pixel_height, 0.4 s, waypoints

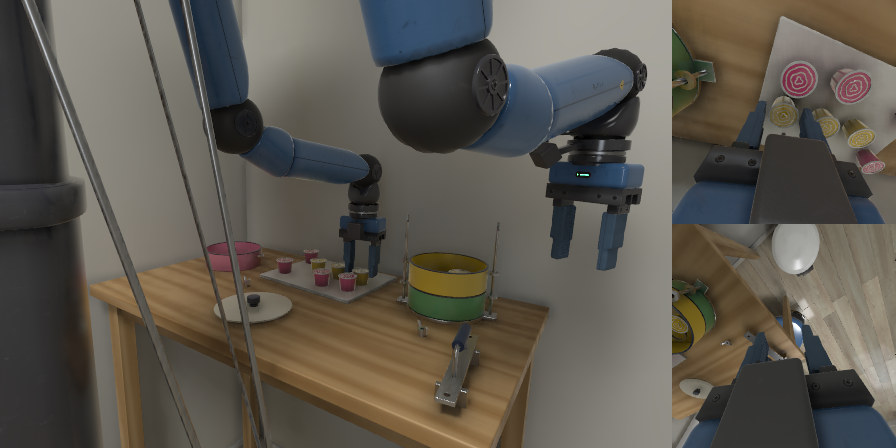R 335 135 524, 0 100 0, 51 0 -86, 50. L 62 272 885, -1 100 0, -87 -1 49, 50. Base. Camera 317, 0 19 98, 100 -2 0

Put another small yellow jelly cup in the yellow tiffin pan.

L360271039500500500497 B500500500
